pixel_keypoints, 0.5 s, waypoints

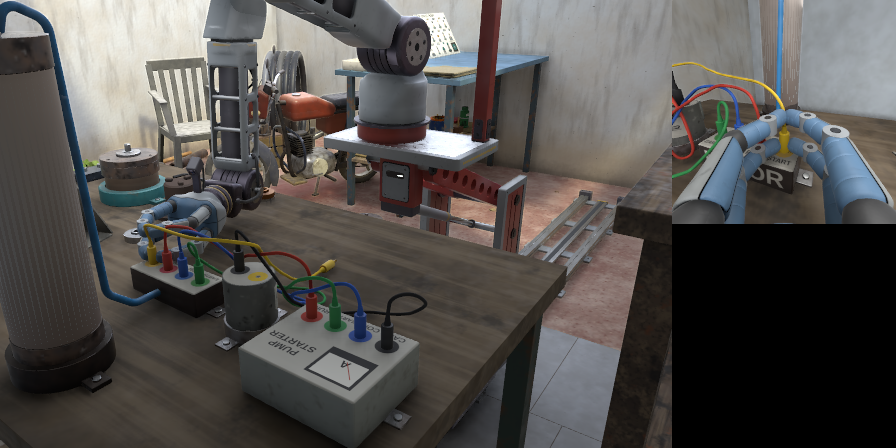R -258 26 819, -31 36 -88, -95 -14 28, 0, tips 19 -3 147, 18 8 148, -18 11 146, -18 -12 146. Camera 395, -1 -93 -38

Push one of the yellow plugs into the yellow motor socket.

R363486502326533503315530503t500507497i500488495m500493497r500507498
